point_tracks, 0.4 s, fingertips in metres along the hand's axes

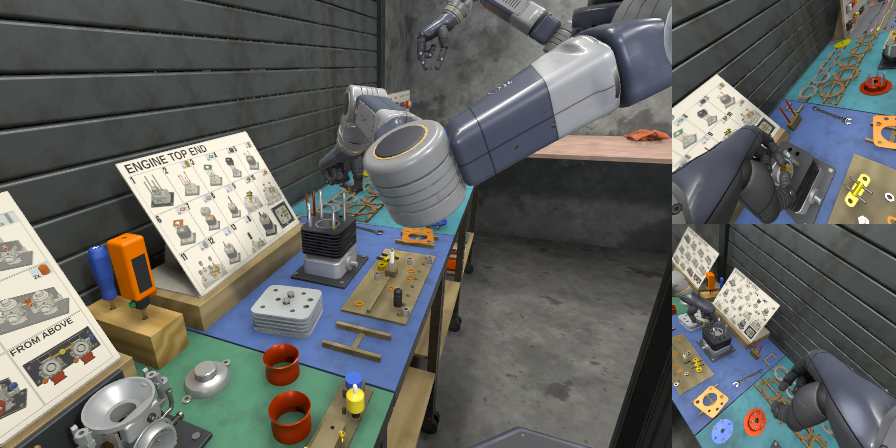R 272 -452 1076, 3 98 20, -100 1 8, 7, tips 15 31 124, 15 63 126, 7 44 74, -10 40 66, -21 39 60. L 32 -72 863, 15 87 47, 55 32 -77, 1, tips 18 -35 106, 18 -57 108, 6 -45 63, -10 -42 56, -22 -42 51. Base. Camera 457, -4 -93 -37
0: (431.7, 18.2, 1.051)
1: (435.5, 64.0, 1.074)
2: (425.7, 64.4, 1.077)
3 thumb: (0.015, 0.031, 0.124)
4 index: (0.015, 0.063, 0.126)
5 middle: (0.007, 0.044, 0.074)
6 ring: (-0.010, 0.040, 0.066)
7 little: (-0.021, 0.039, 0.060)
10: (341.6, 140.4, 0.807)
11: (351.8, 192.7, 0.855)
12: (346.5, 190.4, 0.871)
13 thumb: (0.018, -0.035, 0.106)
14 index: (0.018, -0.057, 0.108)
15 middle: (0.006, -0.045, 0.063)
16 ring: (-0.010, -0.042, 0.056)
17 little: (-0.022, -0.042, 0.051)
base: (0.000, 0.000, 0.000)

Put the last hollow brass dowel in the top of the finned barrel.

0: (431.6, 18.2, 1.051)
1: (435.5, 63.9, 1.075)
2: (425.7, 64.4, 1.077)
3 thumb: (0.015, 0.031, 0.125)
4 index: (0.015, 0.062, 0.125)
5 middle: (0.007, 0.043, 0.074)
6 ring: (-0.010, 0.041, 0.066)
10: (313.8, 126.9, 0.847)
11: (324.3, 177.4, 0.897)
12: (319.7, 175.5, 0.912)
13 thumb: (0.019, -0.042, 0.103)
14 index: (0.020, -0.050, 0.104)
16 ring: (-0.010, -0.042, 0.057)
17 little: (-0.021, -0.041, 0.052)
